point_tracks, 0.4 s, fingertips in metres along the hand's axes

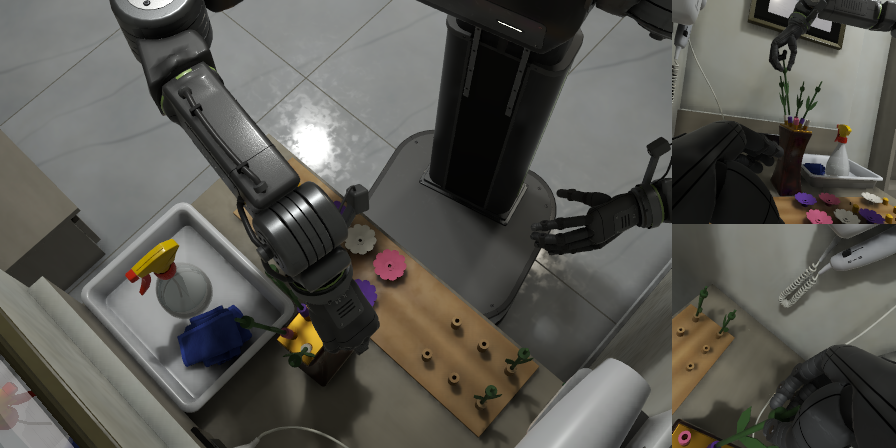R 8 108 834, -16 20 97, 62 78 -6, 8, tips 14 32 103, 19 52 104, 3 53 103, -8 34 55, -17 33 50. L 317 -19 1055, -79 -10 60, 55 -56 62, 81, tips 13 11 103, 17 -89 104, 3 -90 106, -11 -90 102, -24 -88 86. Base. Camera 1912, -6 -38 -92
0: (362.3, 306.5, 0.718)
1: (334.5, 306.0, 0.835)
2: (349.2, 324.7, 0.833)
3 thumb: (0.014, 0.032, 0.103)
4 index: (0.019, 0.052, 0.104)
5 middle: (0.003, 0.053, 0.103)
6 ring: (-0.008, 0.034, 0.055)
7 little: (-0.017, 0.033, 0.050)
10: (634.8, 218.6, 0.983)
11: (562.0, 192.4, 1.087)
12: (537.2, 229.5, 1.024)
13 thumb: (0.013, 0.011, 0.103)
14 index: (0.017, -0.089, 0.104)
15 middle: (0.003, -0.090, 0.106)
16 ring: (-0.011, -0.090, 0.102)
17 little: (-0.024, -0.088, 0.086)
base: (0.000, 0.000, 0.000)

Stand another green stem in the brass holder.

0: (361.0, 307.0, 0.723)
1: (335.5, 308.9, 0.839)
2: (346.1, 322.4, 0.838)
3 thumb: (0.014, 0.041, 0.100)
4 index: (0.018, 0.048, 0.102)
5 middle: (0.003, 0.048, 0.101)
7 little: (-0.018, 0.033, 0.050)
10: (635.0, 218.7, 0.983)
11: (562.1, 192.4, 1.087)
12: (537.3, 229.6, 1.024)
